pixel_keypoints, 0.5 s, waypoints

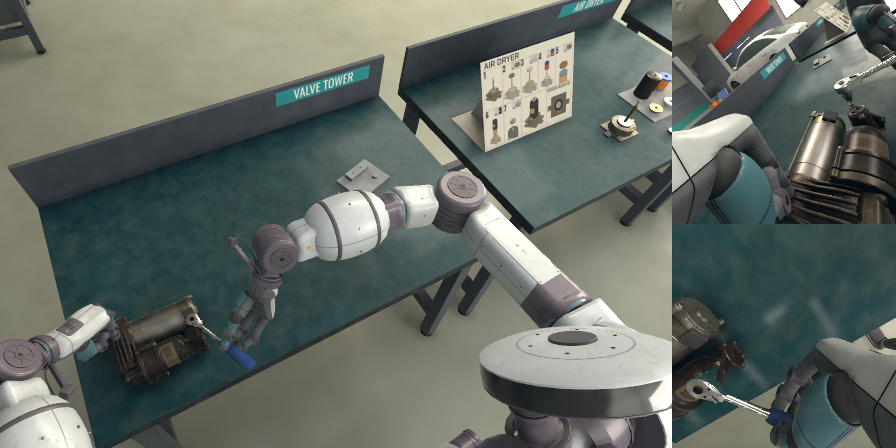R -236 268 1035, -55 81 -21, 26 41 88, 13, tips 21 40 153, 33 71 154, 8 76 154. L -515 258 1062, 1 42 91, -35 85 -39, 0, tips 30 -55 100, 25 -63 154, 8 -54 93. Base. Camera 1134, 5 -58 -81

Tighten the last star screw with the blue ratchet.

R401557552403632551405632541t514547477i498486494m498470482 L253653520275678517280666517t500500500i499495501m500500500 B500500500
